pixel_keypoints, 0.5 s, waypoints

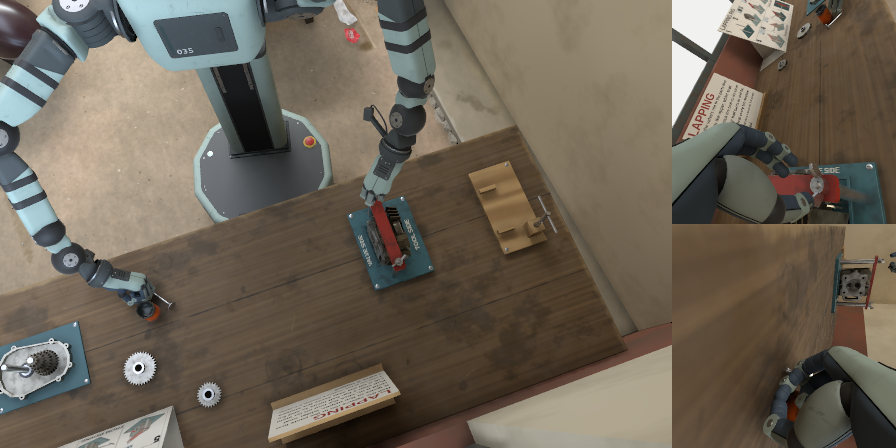R -455 187 1351, 17 81 56, 97 -23 4, 0, tips 14 33 90, 17 42 90, 6 37 57, -8 35 51. L 84 -74 1235, 4 31 95, 50 -83 25, 25, tips 12 -20 104, 20 -59 105, 5 -58 105, -9 -34 55. Base. Camera 1335, -2 -31 -95

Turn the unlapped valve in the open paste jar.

R316548493325595510333595509t501502499i500499499m500500500r500500500 L539414500541437499533458501t500500500i500500500m500500500r500500500 B500500500
